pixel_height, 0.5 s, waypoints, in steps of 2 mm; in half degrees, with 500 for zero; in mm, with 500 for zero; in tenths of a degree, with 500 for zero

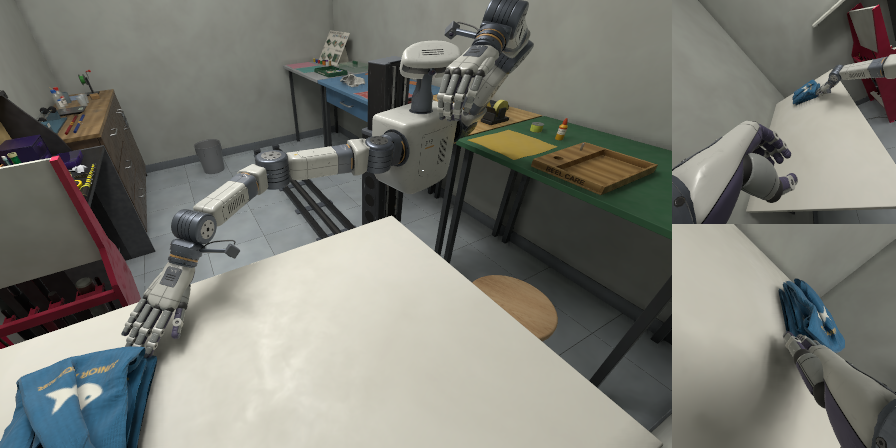R -376 576 444, -19 97 -15, -19 -18 -96, 31, tips 56 104 74, 26 146 94, 4 155 99, -18 144 98, -40 123 85. L 234 219 696, -17 97 -19, 68 25 69, 22, tips 15 -28 124, 21 -66 125, 4 -65 125, -13 -67 121, -28 -68 109. Base. Camera 1362, -3 58 81, 100 5 0

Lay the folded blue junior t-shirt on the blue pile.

R181320391502500500485t499500500i502495506m502496505r500500500l500500500 L449113571500500500501t500501500i500499500m500500500r500500500l500501500 B500500500
